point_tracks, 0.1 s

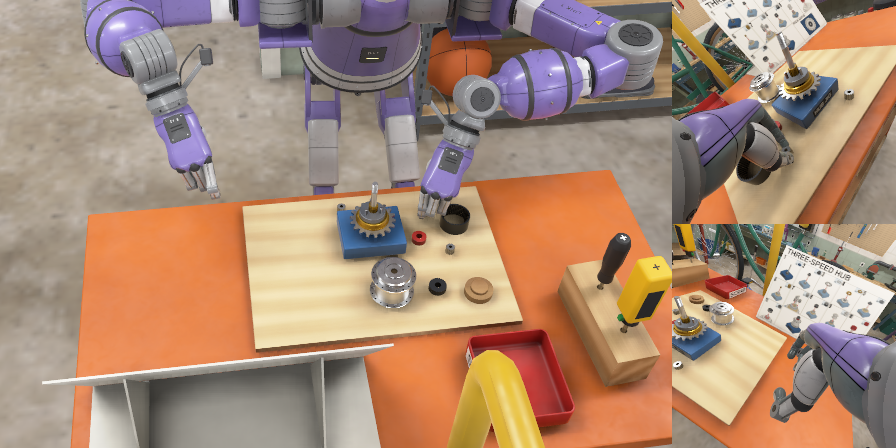R -199 -70 1338, 23 59 78, 27 73 -63, 33, tips 15 14 109, 15 81 110, 6 43 74, -10 40 66. L 160 -29 1484, -16 62 77, 33 -70 63, 1, tips 15 -35 124, 16 -59 125, 7 -44 71, -10 -40 63. Camera 1119, 2 -66 -75
0: (185.7, 130.0, 1.244)
1: (210.0, 168.7, 1.354)
2: (215.8, 191.2, 1.321)
3: (0.015, 0.014, 0.109)
4: (0.015, 0.081, 0.110)
5: (0.006, 0.043, 0.074)
6: (-0.010, 0.040, 0.066)
10: (440.7, 162.2, 1.391)
11: (425.3, 203.0, 1.490)
12: (422.3, 211.2, 1.477)
13: (0.015, -0.035, 0.124)
14: (0.016, -0.059, 0.125)
15: (0.007, -0.044, 0.071)
16: (-0.010, -0.040, 0.063)

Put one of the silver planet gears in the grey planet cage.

0: (185.7, 130.0, 1.244)
1: (210.0, 168.6, 1.354)
2: (215.9, 191.3, 1.321)
6: (-0.010, 0.041, 0.065)
10: (440.7, 162.0, 1.391)
11: (425.3, 203.1, 1.490)
12: (422.4, 210.7, 1.477)
13: (0.016, -0.042, 0.122)
14: (0.017, -0.053, 0.123)
15: (0.007, -0.044, 0.069)
16: (-0.010, -0.040, 0.060)
